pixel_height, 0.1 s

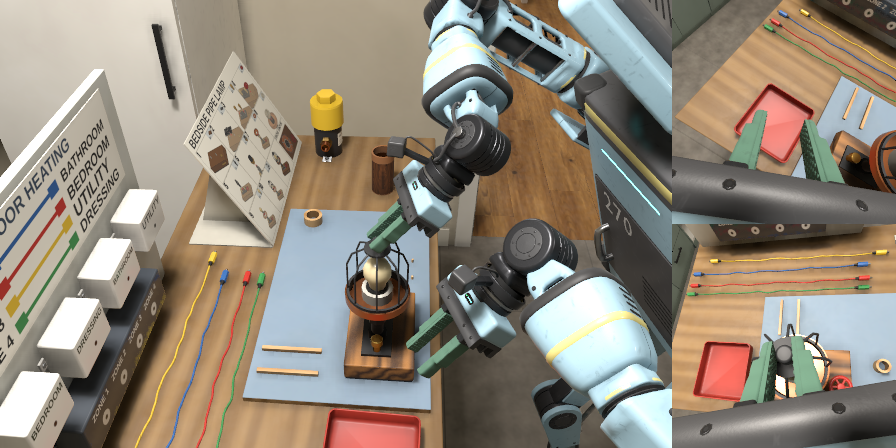R 37 645 736, -68 73 -9, -13 0 99, 17. L 88 687 543, -68 71 -18, -25 0 97, 35. Base. Camera 927, -3 64 77, 100 4 0

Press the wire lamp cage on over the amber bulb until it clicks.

R377238282500500500540 L422355239 B500500500
